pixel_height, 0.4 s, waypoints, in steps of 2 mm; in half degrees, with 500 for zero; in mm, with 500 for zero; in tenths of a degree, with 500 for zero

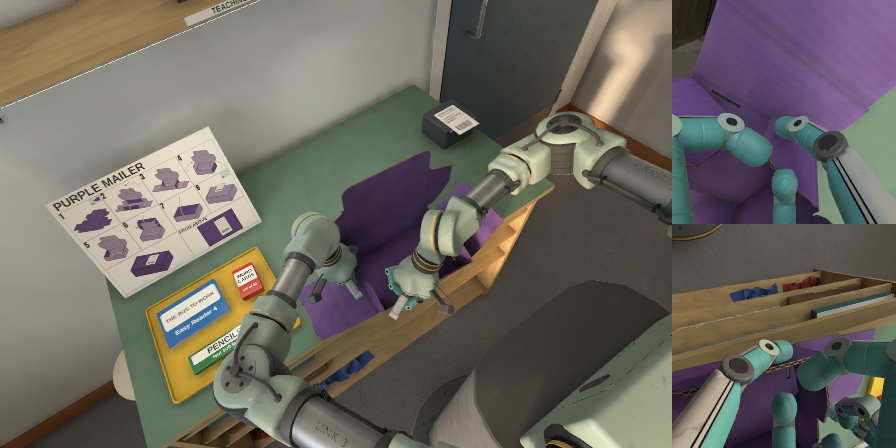R 41 789 310, -34 92 -21, -94 -33 8, 9, tips 0 0 147, 16 10 109, -16 9 108. L -78 804 386, 15 99 6, -99 15 -4, 10, tips 0 0 147, 16 -9 108, -17 -9 109. Base. Camera 1670, -11 82 57, 99 13 0

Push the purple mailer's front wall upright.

R393296443501492505499t500500500i500500500m500500500 L348282432484489498501t500501500i500500500m498501503 B500500500
